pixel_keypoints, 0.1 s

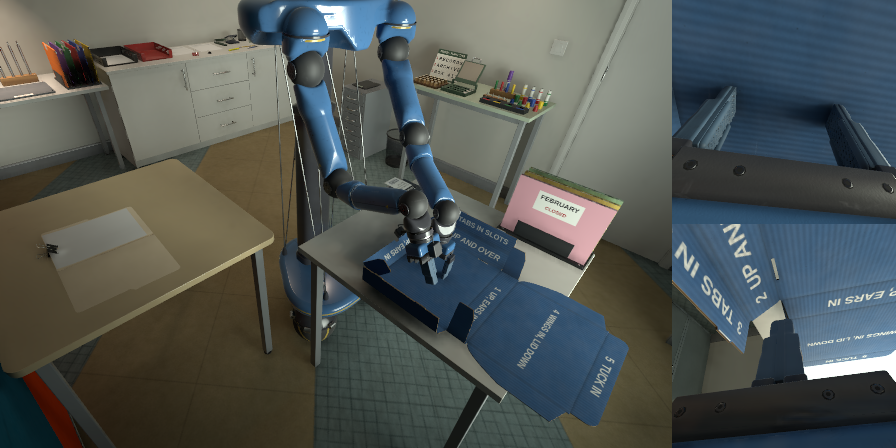R 264 153 1013, 28 92 28, 71 -40 58, 0. L 322 143 1229, -5 80 60, 70 46 -55, 92. Base. Camera 856, 5 -80 -60

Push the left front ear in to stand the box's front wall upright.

R598533472608596465612591465 L600525508608580506578551510 B500500500
